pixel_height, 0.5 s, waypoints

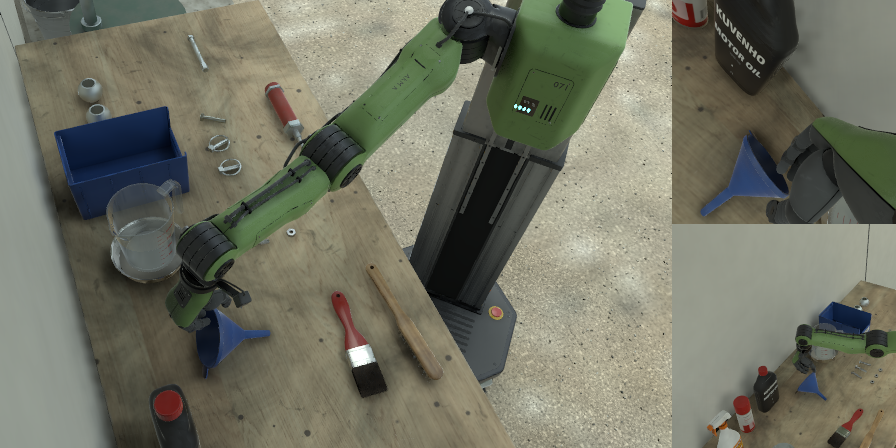R -114 1047 539, 34 86 38, -76 49 -43, 32, tips 15 23 124, 21 70 125, 4 69 125, -13 70 122. Camera 1173, 8 81 58, 100 -10 0

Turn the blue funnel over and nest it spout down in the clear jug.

R221317104501500500491t500504501i500495500m500496500r500496500
